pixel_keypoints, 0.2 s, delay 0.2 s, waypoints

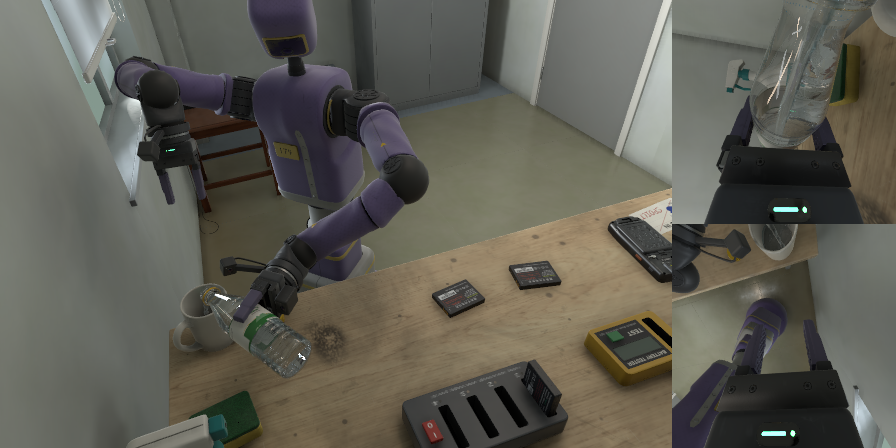R -265 -52 795, 14 93 33, -98 17 -6, 43. L -134 158 680, -40 60 -70, 7 78 63, 58. Camera 648, -10 -78 -61

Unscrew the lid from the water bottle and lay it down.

R332353500 L447573499415674494406631504
